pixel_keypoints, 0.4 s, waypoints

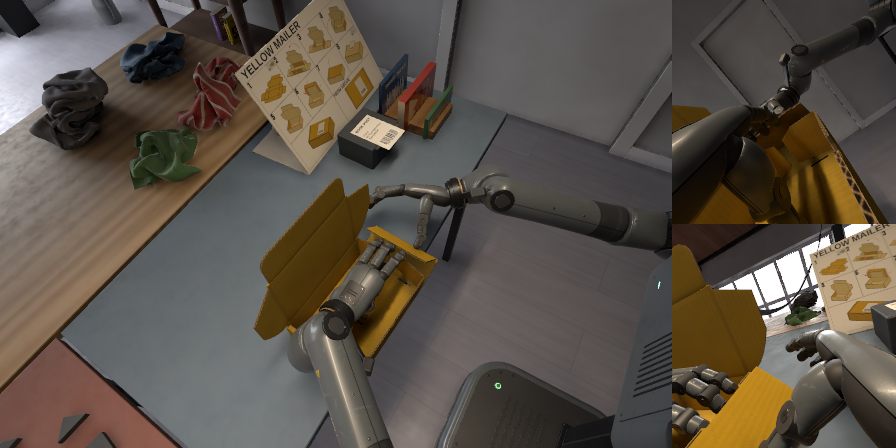R 118 2 856, -61 78 12, -74 -62 25, 96, tips 18 -23 116, 30 117 117, 6 118 118, -19 118 115. L 92 120 808, 38 5 92, -41 91 12, 96, tips 15 35 109, 31 -119 116, 6 -120 116, -19 -119 113. Base. Camera 794, -10 -55 -83

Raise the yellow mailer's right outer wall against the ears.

R597417512582508511541458507t501499500r500499500 L530589524534626515559551527t502503499i500500500m500500500r500500500 B500500500
